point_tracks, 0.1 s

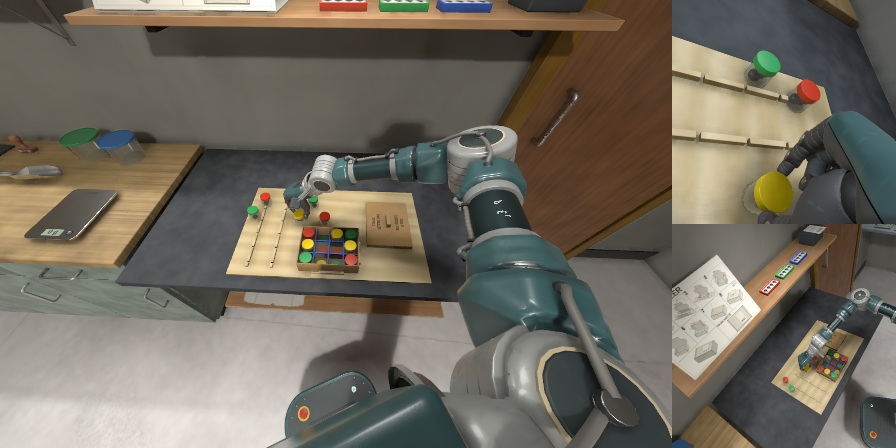R -122 -38 736, 0 61 79, -84 -43 33, 20, tips 15 22 125, 15 70 126, 7 43 74, -10 40 66, -22 39 60. Base. Head -21 52. Camera 608, 0 -61 -79
0: (292.5, 183.9, 0.641)
1: (302.7, 213.9, 0.729)
2: (293.2, 208.9, 0.743)
3: (0.015, 0.022, 0.125)
4: (0.015, 0.070, 0.126)
5: (0.007, 0.043, 0.074)
6: (-0.010, 0.040, 0.066)
7: (-0.022, 0.039, 0.060)
base: (0.000, 0.000, 0.000)
head: (-0.367, 0.906)

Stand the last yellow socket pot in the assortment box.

0: (292.5, 183.9, 0.641)
1: (300.8, 212.8, 0.732)
2: (295.1, 209.9, 0.740)
3: (0.015, 0.027, 0.124)
4: (0.015, 0.064, 0.125)
5: (0.006, 0.044, 0.072)
6: (-0.010, 0.041, 0.064)
7: (-0.021, 0.040, 0.059)
